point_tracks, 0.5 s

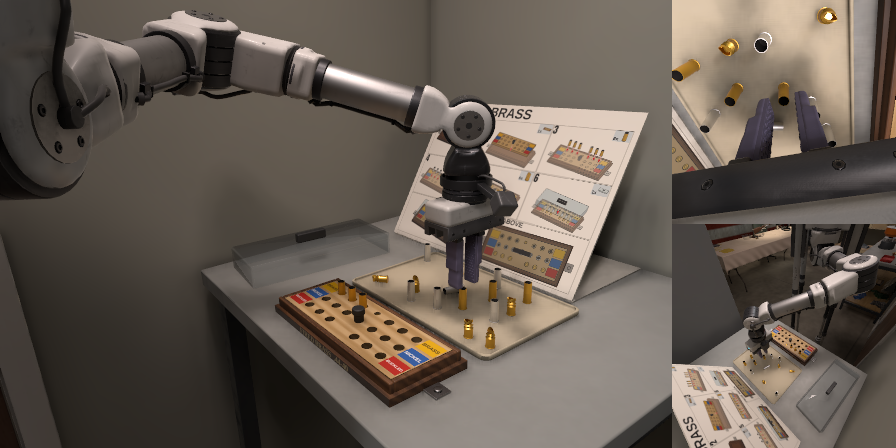R 186 77 737, 6 95 32, -84 22 -50, 22. Base. Camera 374, -6 -95 -32
0: (464.5, 196.3, 0.699)
1: (472.8, 271.6, 0.748)
2: (452.2, 279.4, 0.727)
base: (0.000, 0.000, 0.000)

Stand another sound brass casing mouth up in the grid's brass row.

0: (463.9, 208.9, 0.706)
1: (472.2, 282.7, 0.755)
2: (451.7, 290.8, 0.734)
